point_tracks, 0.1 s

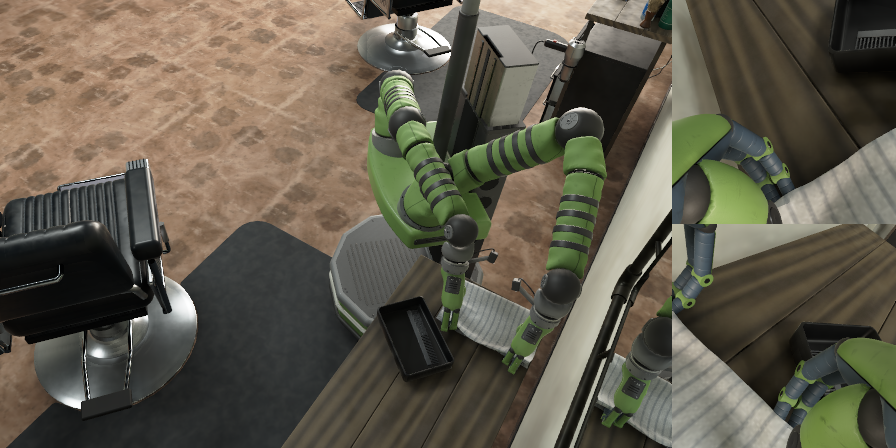R 301 226 1392, 10 53 84, -29 83 -48, 51, tips 15 8 146, 23 73 144, 6 74 144. L 452 305 1327, 17 40 90, 52 -81 26, 50, tips 15 -8 146, 23 -73 144, 6 -73 144. Camera 2048, 2 -66 -75
0: (454.6, 290.7, 1.291)
1: (453.3, 298.0, 1.409)
2: (448.2, 322.6, 1.375)
3: (0.015, 0.008, 0.146)
4: (0.023, 0.073, 0.144)
5: (0.006, 0.074, 0.144)
10: (524.5, 335.9, 1.219)
11: (523.7, 334.0, 1.336)
12: (511.4, 358.7, 1.317)
13: (0.015, -0.008, 0.146)
14: (0.023, -0.073, 0.144)
15: (0.006, -0.073, 0.144)

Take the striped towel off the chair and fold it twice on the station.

0: (454.8, 290.4, 1.288)
1: (453.5, 297.6, 1.407)
2: (448.4, 322.5, 1.372)
10: (524.5, 335.6, 1.217)
11: (523.7, 333.8, 1.334)
12: (511.4, 358.4, 1.316)
14: (0.023, -0.074, 0.144)
